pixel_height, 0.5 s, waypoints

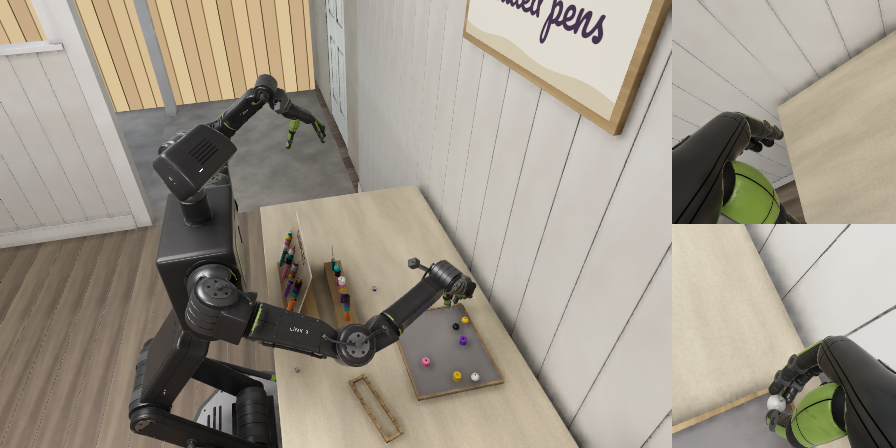R 290 981 871, 0 100 1, 63 0 78, 12, tips 15 32 124, 24 59 126, 6 59 125, -9 40 61, -20 39 54. L -132 688 1325, 0 100 0, -96 0 -30, 96, tips 15 12 123, 21 -106 124, 4 -106 125, -13 -107 122, -28 -104 102. Base. Camera 1035, -3 62 79, 100 5 0

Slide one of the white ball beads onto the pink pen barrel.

R417282106500464500488t501509498i499495498m500496498r500501496l500501498 L305141347500500500500t500500500 B499500500
